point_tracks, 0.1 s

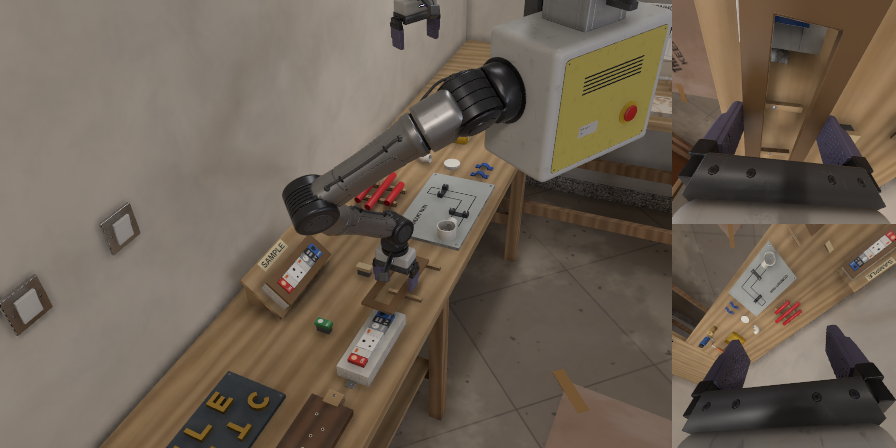R 199 -466 1536, 9 79 60, -86 36 -35, 94. L 161 146 1641, 9 79 61, -85 -25 45, 89. Base. Camera 1208, -9 -79 -60
0: (414.0, -12.3, 1.464)
1: (433.0, 30.9, 1.556)
2: (395.7, 42.7, 1.517)
10: (393.9, 243.0, 1.568)
11: (377.1, 271.6, 1.666)
12: (413.7, 283.6, 1.617)
base: (0.000, 0.000, 0.000)

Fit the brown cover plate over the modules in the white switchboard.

0: (413.9, -12.4, 1.464)
1: (433.0, 30.8, 1.556)
2: (395.7, 42.6, 1.517)
10: (386.8, 252.7, 1.527)
11: (371.8, 282.2, 1.622)
12: (405.4, 293.3, 1.578)
